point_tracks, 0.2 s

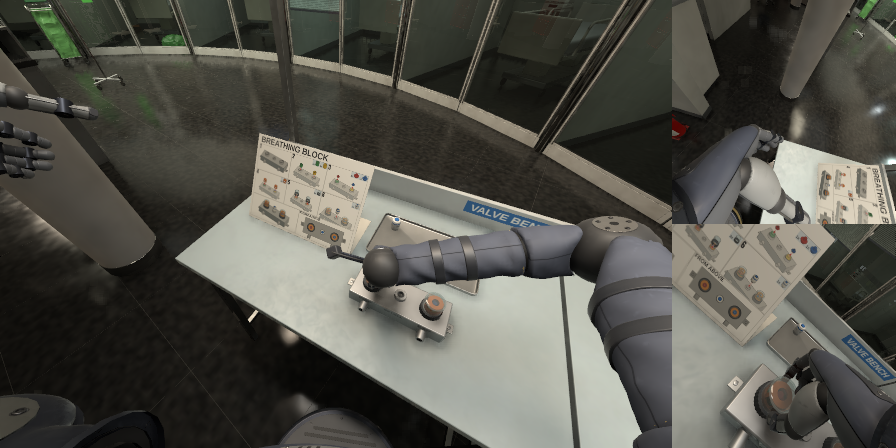R 104 136 656, -1 68 73, 35 -68 64, 30, tips 15 15 124, 15 75 125, 7 44 65, -10 41 58, -21 40 53. L -364 -123 324, 35 -4 94, 90 -25 -35, 96, tips 15 12 123, 21 -106 124, 4 -106 125, -13 -107 122, -28 -104 102. Base. Camera 661, 0 -68 -73
0: (380.4, 246.5, 0.569)
1: (371.5, 281.6, 0.640)
2: (376.0, 266.5, 0.672)
3: (0.015, 0.015, 0.124)
4: (0.015, 0.075, 0.125)
5: (0.007, 0.044, 0.065)
6: (-0.010, 0.041, 0.058)
7: (-0.021, 0.040, 0.053)
10: (-134.8, 86.3, 0.212)
11: (83.8, 111.9, 0.304)
12: (38.8, 145.8, 0.344)
13: (0.015, 0.012, 0.123)
14: (0.021, -0.106, 0.124)
15: (0.004, -0.106, 0.125)
16: (-0.013, -0.107, 0.122)
17: (-0.028, -0.104, 0.102)
base: (0.000, 0.000, 0.000)

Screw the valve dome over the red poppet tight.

0: (379.8, 246.6, 0.568)
1: (369.1, 277.7, 0.649)
2: (377.6, 270.1, 0.665)
3: (0.016, 0.025, 0.123)
4: (0.016, 0.064, 0.123)
5: (0.007, 0.045, 0.063)
6: (-0.011, 0.042, 0.057)
7: (-0.021, 0.040, 0.052)
10: (-134.5, 86.5, 0.212)
11: (83.7, 112.0, 0.304)
12: (38.9, 145.9, 0.344)
